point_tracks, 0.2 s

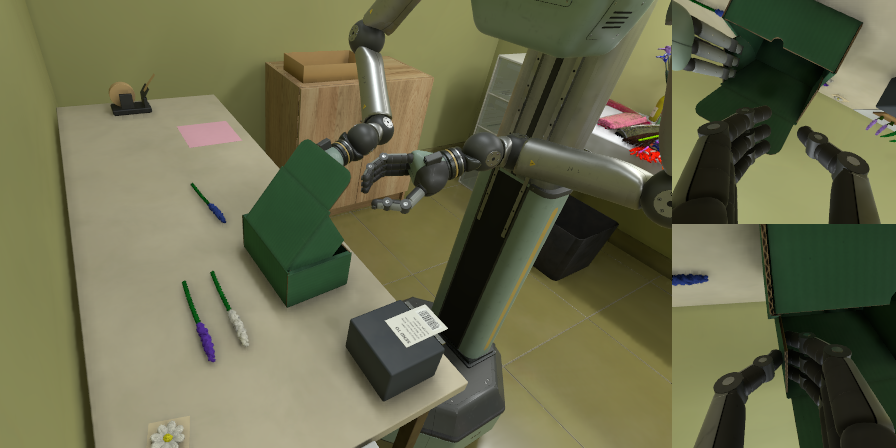R -106 -78 881, -73 54 -43, 68 47 -56, 0, tips 0 -9 144, 23 7 146, 0 7 146, -23 6 146. L 74 -61 780, -93 35 -11, 36 84 -40, 30, tips 0 25 145, 23 -23 147, 0 -23 146, -23 -23 146. Base. Camera 602, 10 -80 -59
0: (326.8, 160.9, 0.932)
1: (283.3, 185.2, 0.887)
2: (289.0, 189.1, 0.875)
3: (0.000, -0.009, 0.144)
4: (0.023, 0.007, 0.146)
5: (0.000, 0.007, 0.146)
6: (-0.023, 0.006, 0.146)
10: (429.9, 170.0, 0.793)
11: (378.6, 201.8, 0.770)
12: (368.2, 180.7, 0.790)
13: (0.000, 0.025, 0.145)
14: (0.023, -0.023, 0.147)
15: (0.000, -0.023, 0.146)
16: (-0.023, -0.023, 0.146)
base: (0.000, 0.000, 0.000)

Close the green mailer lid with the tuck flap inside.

0: (326.3, 161.3, 0.933)
1: (283.0, 185.9, 0.888)
2: (288.7, 189.8, 0.877)
3: (0.000, 0.000, 0.140)
4: (0.023, 0.002, 0.144)
5: (0.000, 0.002, 0.144)
6: (-0.023, -0.002, 0.143)
10: (428.0, 155.9, 0.789)
11: (376.8, 190.0, 0.773)
12: (366.3, 166.6, 0.781)
